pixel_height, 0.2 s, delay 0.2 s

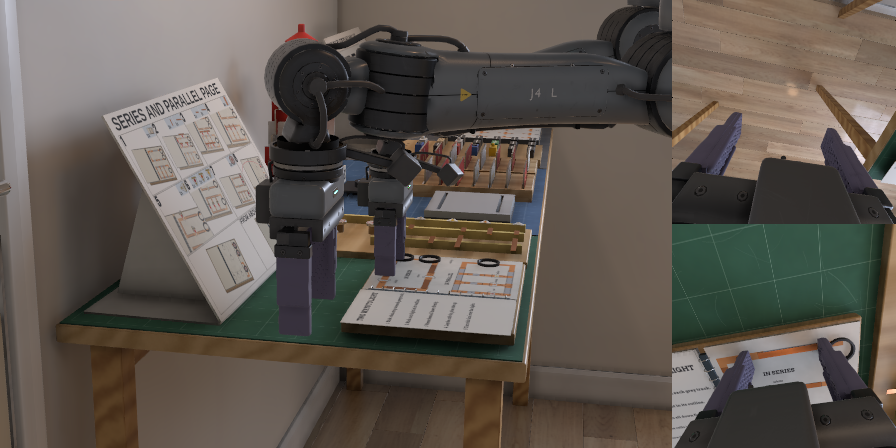R 80 428 1451, 0 100 0, 21 0 98, 76. L -25 320 936, 0 100 0, 20 0 98, 94. Base. Camera 466, 0 25 97, 100 0 0

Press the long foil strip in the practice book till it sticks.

R384267036497500501500 L307302146 B500500500
